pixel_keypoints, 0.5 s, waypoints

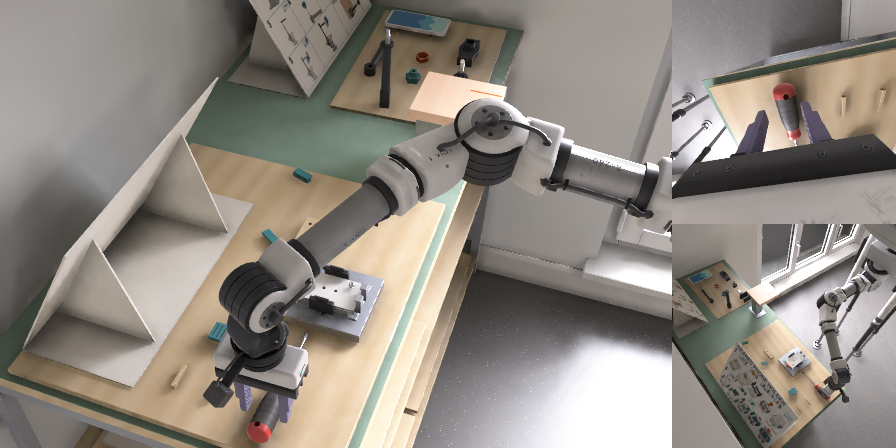R -95 247 1075, 0 72 69, -95 -22 23, 47. Base. Camera 1841, 0 -72 -70

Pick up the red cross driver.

R423711526450799524407779524 B500500500
